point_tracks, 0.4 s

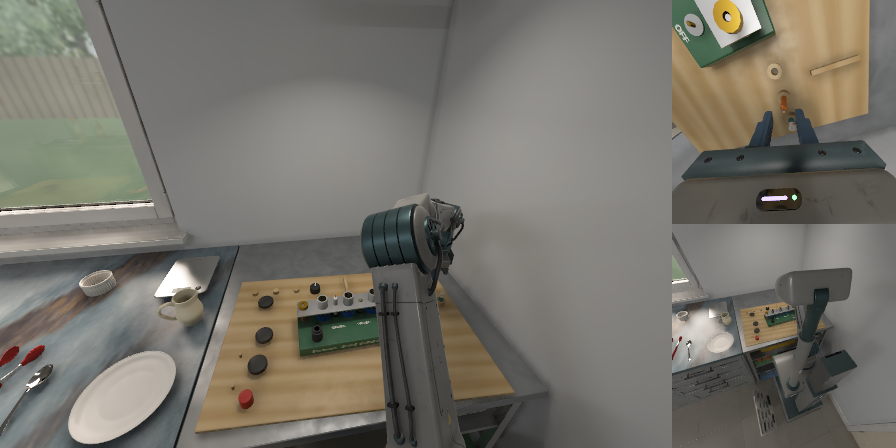R 287 175 774, 0 87 49, 11 -48 87, 32. Base. Camera 1539, 0 -88 -48
0: (436.1, 247.7, 0.715)
1: (430.3, 285.8, 0.751)
2: (426.8, 274.4, 0.796)
base: (0.000, 0.000, 0.000)

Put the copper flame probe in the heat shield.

0: (433.1, 258.9, 0.734)
1: (427.6, 295.6, 0.770)
2: (424.3, 284.0, 0.815)
